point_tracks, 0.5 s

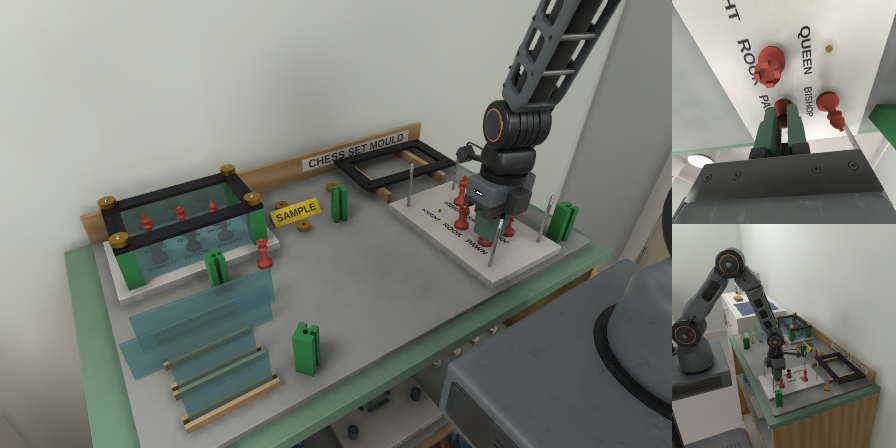R 260 8 728, 0 82 58, 86 -30 41, 12. Base. Camera 495, -1 -81 -58
0: (504.3, 164.6, 0.659)
1: (481.7, 230.6, 0.722)
2: (495.0, 225.0, 0.735)
base: (0.000, 0.000, 0.000)

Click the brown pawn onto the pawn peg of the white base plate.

0: (504.3, 164.0, 0.658)
1: (478.7, 231.4, 0.718)
2: (497.9, 223.3, 0.737)
